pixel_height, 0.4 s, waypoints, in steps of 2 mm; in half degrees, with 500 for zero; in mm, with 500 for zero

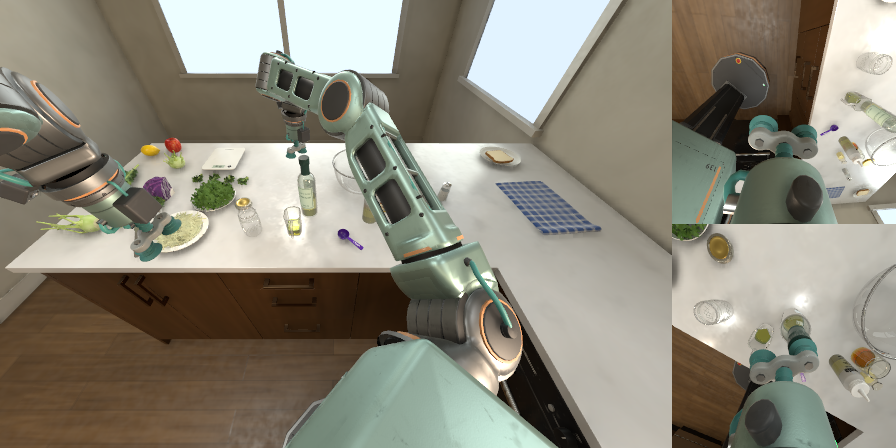R -126 372 673, -7 99 8, 66 -1 75, 40. L -272 273 229, 14 99 8, 20 -11 97, 40. Camera 1563, 0 72 69, 100 0 0

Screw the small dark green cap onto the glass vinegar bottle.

R297147610541500520500 L161239645500500500500
